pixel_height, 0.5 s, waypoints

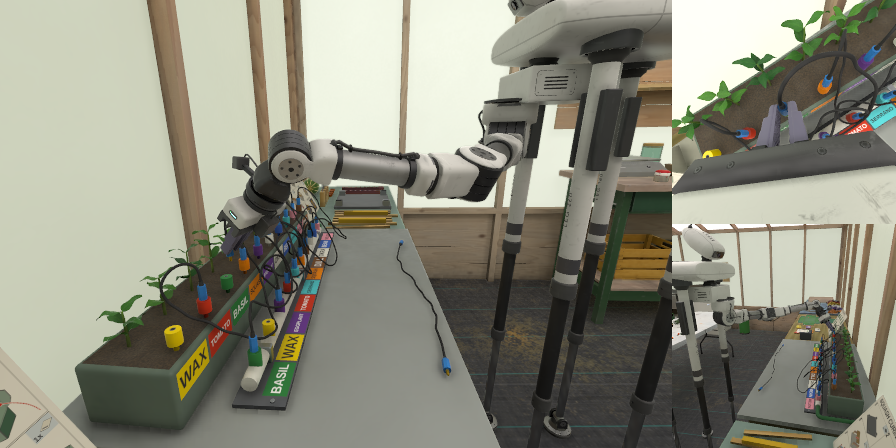R -203 210 590, -58 75 31, 46 0 89, 12. Base. Camera 413, -1 28 96, 100 2 0

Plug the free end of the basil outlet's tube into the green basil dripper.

R225253184503505506488
